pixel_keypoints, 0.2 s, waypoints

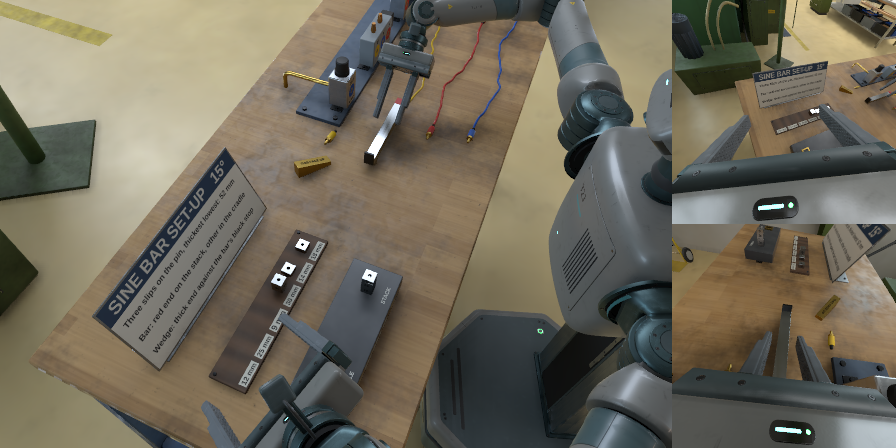R 128 -268 1300, -32 94 9, -91 -33 24, 45. L -104 177 649, -48 -16 86, 65 -73 23, 128. Base. Camera 1834, 0 -58 -81

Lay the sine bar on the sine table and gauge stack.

R566270504563345505538334505 L456779500
